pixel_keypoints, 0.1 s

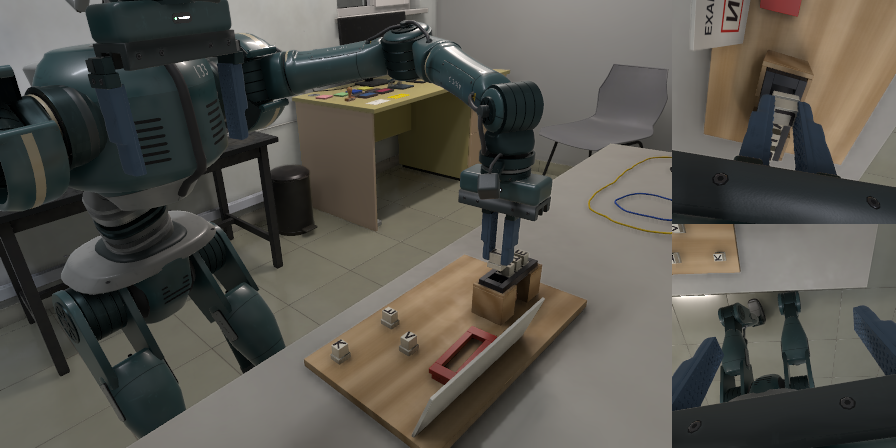R -137 -77 443, 7 90 43, -59 39 -71, 110. L 235 42 683, 7 90 42, -71 -25 66, 17. Base. Camera 1266, -7 -90 -43

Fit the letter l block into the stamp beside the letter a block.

R325167500 L669426503656540495668546510
